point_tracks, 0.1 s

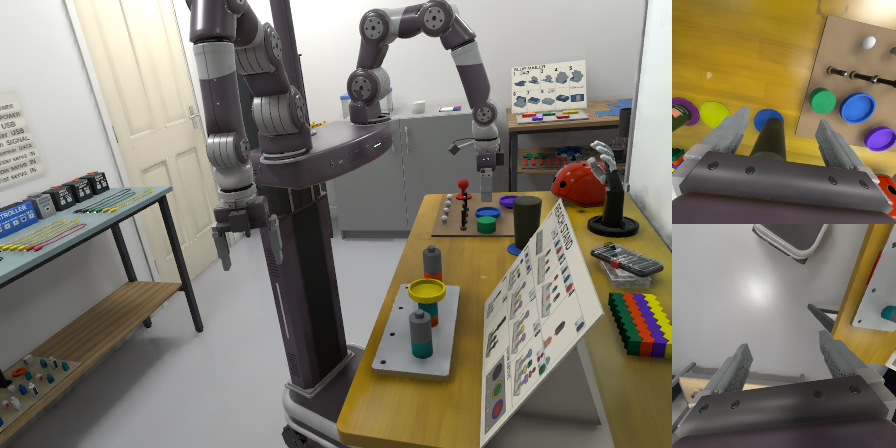R -166 71 917, 13 92 37, 99 -13 -3, 94. L 428 -92 1307, 13 92 36, 30 -38 88, 94. Base. Camera 1364, -13 -92 -37
0: (239.2, 202.0, 0.873)
1: (223.5, 262.0, 0.919)
2: (279.8, 255.0, 0.915)
10: (485.1, 149.2, 1.264)
11: (485.9, 184.5, 1.357)
12: (485.4, 197.3, 1.257)
base: (0.000, 0.000, 0.000)

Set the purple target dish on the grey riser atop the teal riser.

10: (490.2, 145.8, 1.308)
11: (491.0, 179.7, 1.402)
12: (490.9, 192.4, 1.303)
